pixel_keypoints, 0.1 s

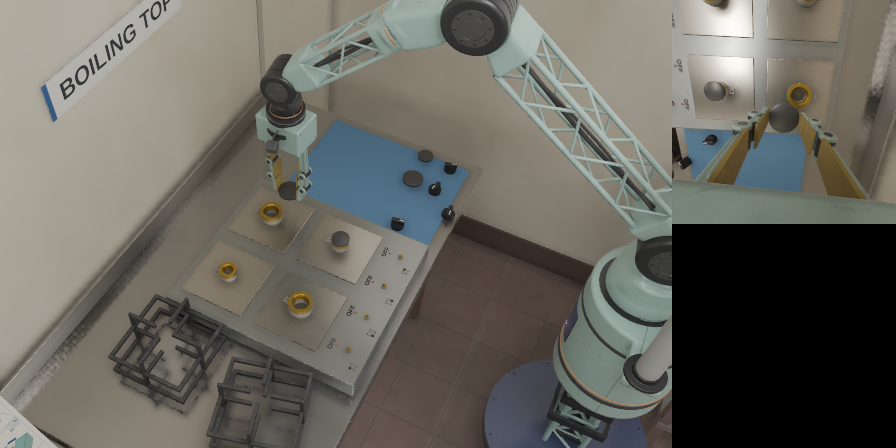R -117 -98 1853, -2 63 78, -85 -42 32, 58. Camera 2376, 3 -63 -78

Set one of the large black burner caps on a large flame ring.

R435397493448456495425439493
